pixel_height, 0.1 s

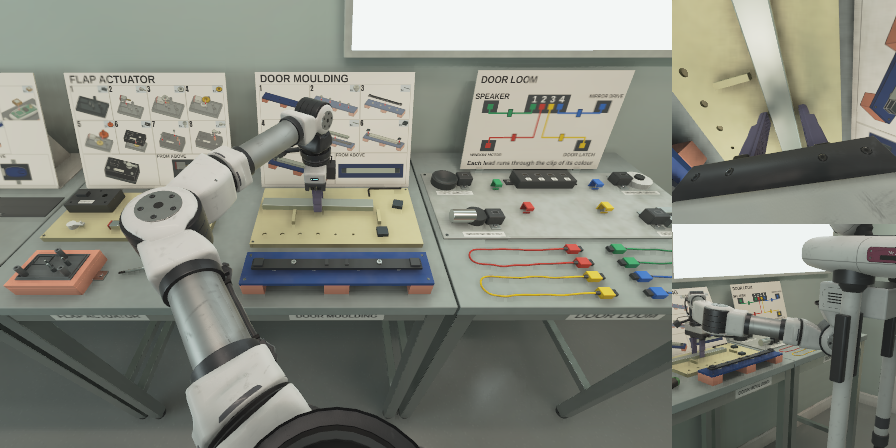R -45 491 592, 0 100 -1, 3 1 100, 41. Base. Head 0 44. Camera 508, 0 69 72, 100 0 0

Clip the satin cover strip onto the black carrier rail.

R317200017500500500460 B500500500
